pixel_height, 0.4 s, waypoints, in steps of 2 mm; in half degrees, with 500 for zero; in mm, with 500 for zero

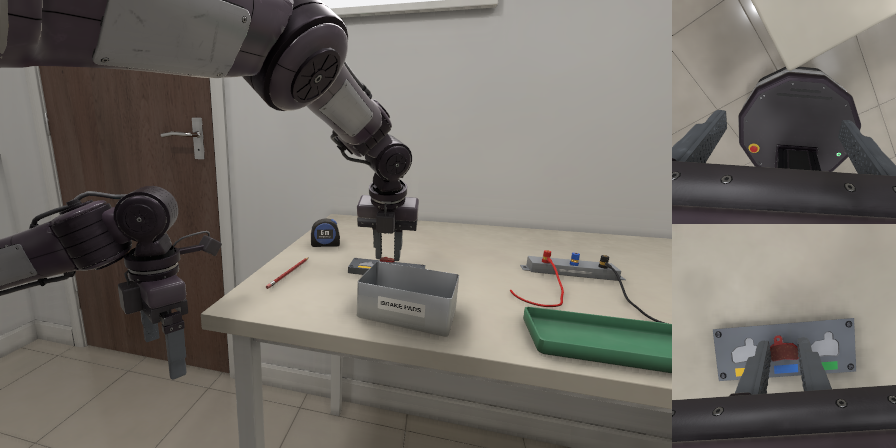R 109 242 713, 9 95 31, 97 -1 -26, 26. L -254 321 486, 0 100 0, 66 0 -75, 110. Camera 1044, 0 25 97, 100 -1 0

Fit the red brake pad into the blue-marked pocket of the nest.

R387256396500500500489 L162348362500500500500
